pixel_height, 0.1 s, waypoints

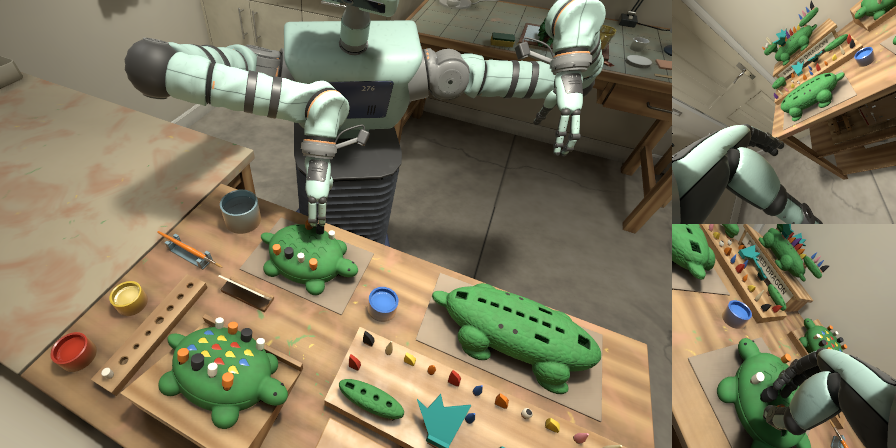R -22 537 507, 0 100 0, -18 0 -98, 19, tips 13 24 104, 20 56 105, 5 56 105. L 426 426 625, 0 100 0, -7 0 100, 81, tips 13 10 103, 18 -89 104, 3 -90 105. Base. Camera 632, 1 74 67, 100 -2 0

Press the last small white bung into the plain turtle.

R311216102500500500491t500498500i501500500m500501500 L547133206500500500500 B500500500
